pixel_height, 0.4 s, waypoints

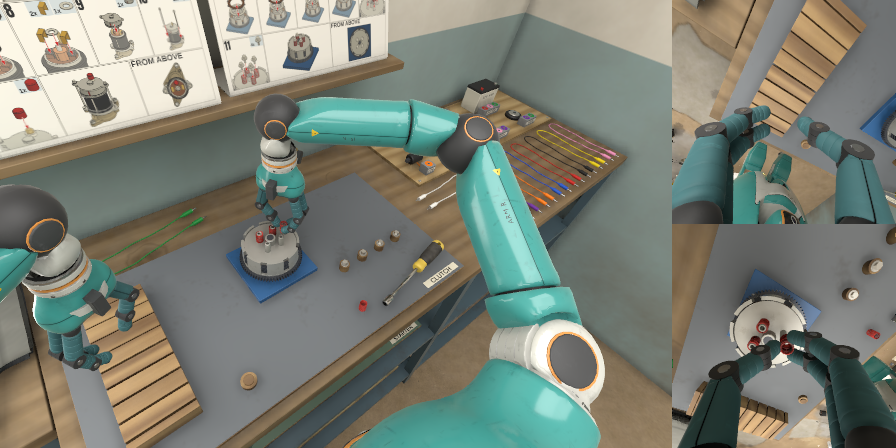R -59 539 502, 1 100 -1, 95 -1 -30, 5, tips 0 -11 145, 12 12 146, -12 10 146. L -272 507 231, 0 100 0, 39 0 92, 30, tips 0 24 145, 12 -23 147, -12 -23 147. Base. Camera 692, 7 73 68, 100 -9 0

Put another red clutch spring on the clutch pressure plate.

R278224149500500500495t500508497i500494498m500493497 L110336185500500500499t500500500i500501500
